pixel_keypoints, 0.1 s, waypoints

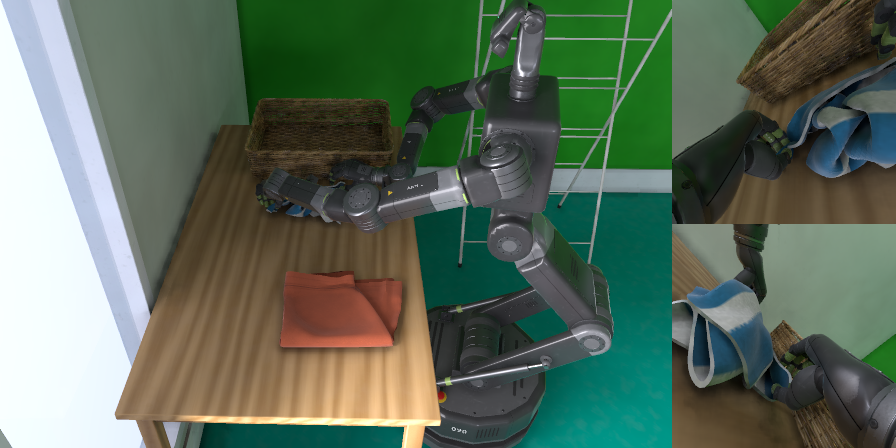R 6 -127 1836, -55 30 78, -76 -57 -32, 23, tips 15 28 124, 21 65 125, 4 66 125, -13 64 122, -27 67 109. L -185 -56 1774, -6 67 74, 32 72 -62, 1, tips 17 -46 119, 20 -63 124, 4 -60 124, -12 -60 122, -28 -61 110. Base. Camera 1080, 0 -78 -62

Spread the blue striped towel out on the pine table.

R523419500505445499497436501t500504500i500494500m500494500r500495500l500494500 L439432501441475502439471499t502484492i500515495m501506498r500502500l500501500
